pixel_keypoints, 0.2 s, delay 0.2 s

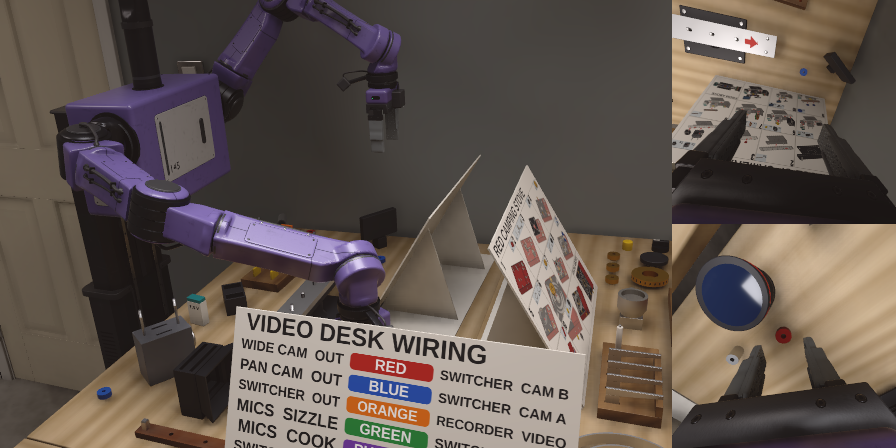R 47 263 1169, 7 92 38, -80 28 -53, 51. L 112 -189 1556, 8 92 37, 38 -37 85, 94. Base. Camera 755, -8 -92 -37

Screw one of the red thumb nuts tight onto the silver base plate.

R523645504543724503511749503 L545295500 B500500500
